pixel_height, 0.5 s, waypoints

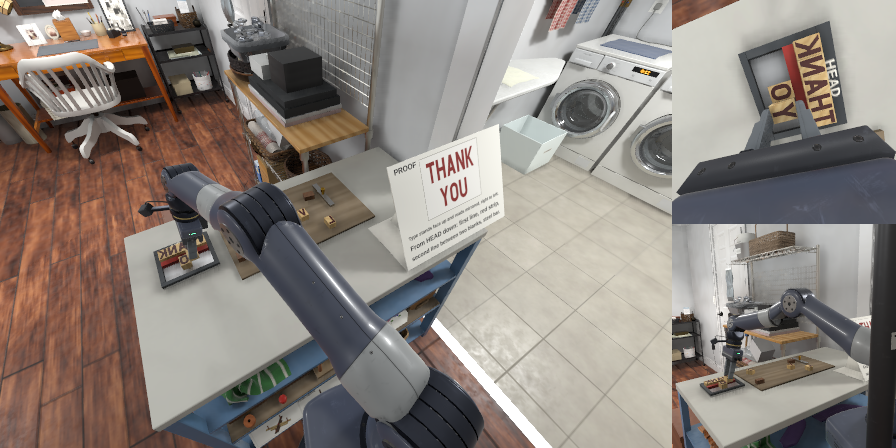R -398 626 488, -22 97 -13, -53 0 85, 35. Base. Head -12 47. Camera 687, 0 73 68, 100 0 0

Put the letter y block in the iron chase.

R192251047500500500465 B500500500 E501500
